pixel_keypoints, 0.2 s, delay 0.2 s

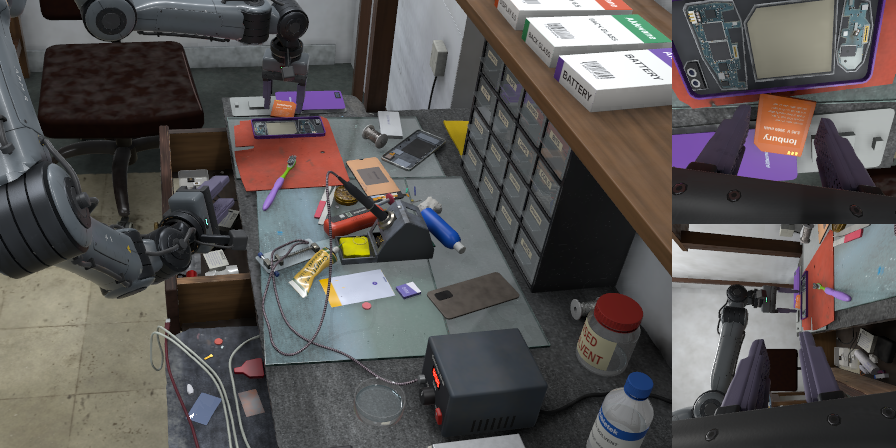R -189 -51 1310, 30 -46 84, 14 89 44, 30. L -117 -269 1776, -9 74 67, -99 -13 1, 61. Base. Camera 902, 7 -79 -61

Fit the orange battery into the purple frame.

L449257504429323504465330504 B500500500
